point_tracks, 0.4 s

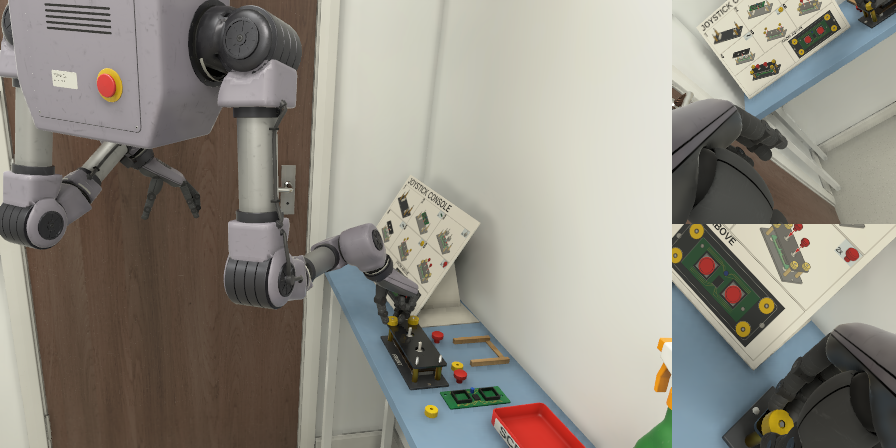R 125 208 1277, -6 94 32, 86 -11 49, 17, tips 15 31 124, 22 62 126, 5 63 125, -11 40 60, -27 37 54. L -400 -26 1379, -6 94 33, -94 7 -34, 96, tips 15 12 123, 26 -105 124, 5 -106 125, -16 -106 122, -40 -102 103. Base. Camera 1484, 6 -94 -34
0: (395.9, 266.6, 1.238)
1: (384.3, 317.4, 1.268)
2: (397.6, 314.3, 1.286)
3: (0.015, 0.031, 0.124)
4: (0.022, 0.062, 0.126)
5: (0.005, 0.063, 0.125)
6: (-0.011, 0.040, 0.060)
7: (-0.027, 0.037, 0.054)
10: (167.7, 164.1, 1.339)
11: (144.7, 213.9, 1.359)
12: (194.3, 211.0, 1.399)
13: (0.015, 0.012, 0.123)
14: (0.026, -0.105, 0.124)
15: (0.005, -0.106, 0.125)
16: (-0.016, -0.106, 0.122)
17: (-0.040, -0.102, 0.103)
base: (0.000, 0.000, 0.000)

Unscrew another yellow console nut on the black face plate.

0: (395.9, 267.2, 1.235)
1: (390.6, 318.5, 1.265)
2: (391.3, 313.9, 1.286)
3: (0.016, 0.049, 0.118)
4: (0.021, 0.049, 0.122)
5: (0.005, 0.053, 0.121)
6: (-0.011, 0.041, 0.057)
7: (-0.027, 0.039, 0.052)
10: (167.6, 164.1, 1.339)
11: (144.5, 213.9, 1.359)
12: (194.2, 211.1, 1.399)
